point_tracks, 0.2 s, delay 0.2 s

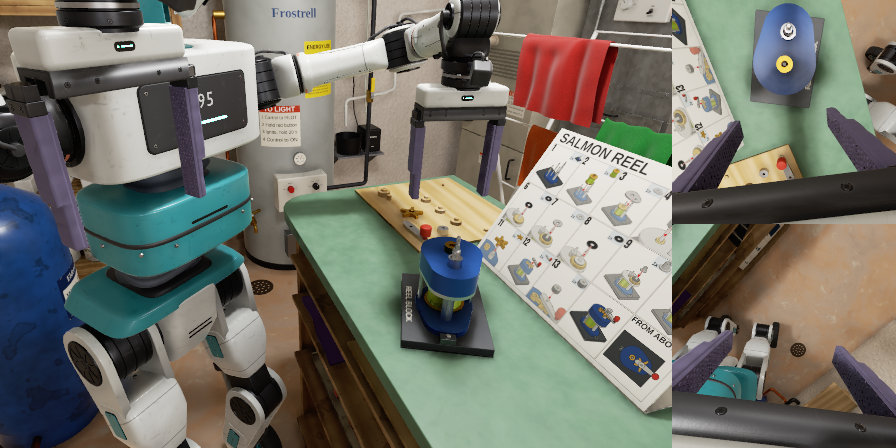R -196 -17 437, -1 89 45, -52 38 -76, 128. L 187 -58 721, -1 89 45, -99 5 -11, 107. Base. Camera 476, 1 -89 -45
0: (114.1, 82.0, 0.383)
1: (196.4, 183.1, 0.494)
2: (66.8, 235.4, 0.381)
10: (457.5, 115.1, 0.668)
11: (410.6, 189.4, 0.714)
12: (484.5, 186.3, 0.729)
base: (0.000, 0.000, 0.000)

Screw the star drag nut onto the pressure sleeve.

0: (113.8, 82.4, 0.383)
1: (196.2, 183.4, 0.494)
2: (66.5, 235.7, 0.381)
10: (445.2, 111.2, 0.744)
11: (407.7, 182.1, 0.775)
12: (464.4, 172.3, 0.823)
